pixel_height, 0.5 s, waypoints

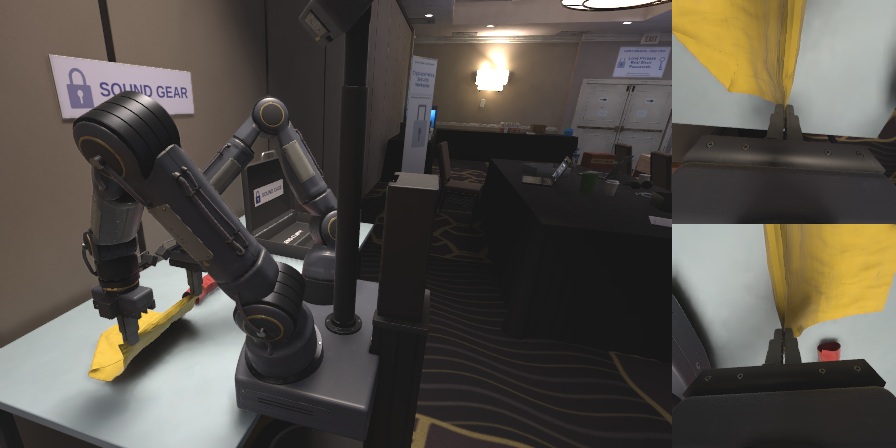R -356 491 819, 0 100 0, -96 0 29, 2. L -418 491 617, -1 100 0, 96 1 -29, 2. Base. Camera 615, 1 33 94, 100 -4 0

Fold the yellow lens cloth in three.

R189246248500500500498 L118285248500501499498 B500500500
